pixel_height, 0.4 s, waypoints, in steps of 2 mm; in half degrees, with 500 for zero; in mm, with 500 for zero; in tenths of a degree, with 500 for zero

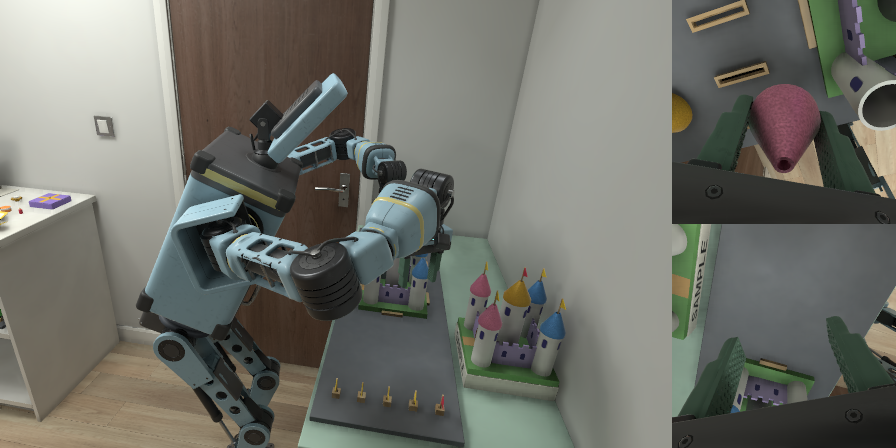R 203 460 781, 0 100 1, -92 1 -39, 64. L 190 556 1223, 0 100 0, -62 0 -78, 48. Base. Camera 1570, 2 40 92, 100 -5 0

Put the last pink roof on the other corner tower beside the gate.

R417277555 L378235517500500500496
